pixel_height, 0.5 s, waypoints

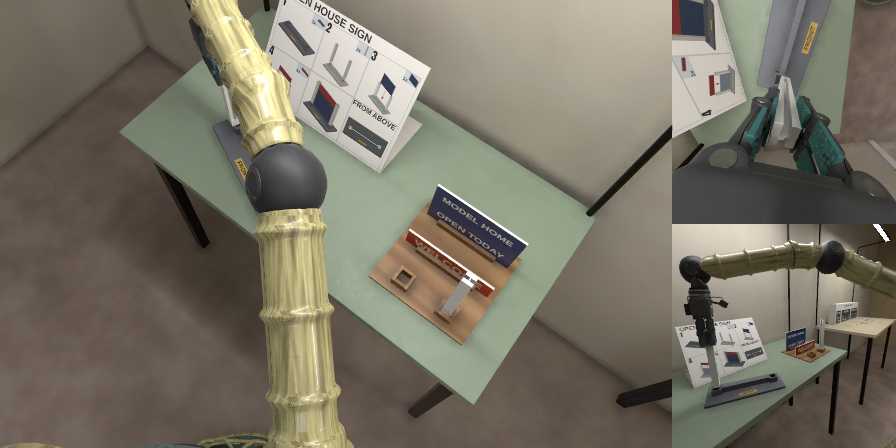R -233 999 830, -1 100 0, -89 -1 -46, 23. Camera 1237, 2 91 41, 100 -2 0

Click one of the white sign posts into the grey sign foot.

R223069235500500500477
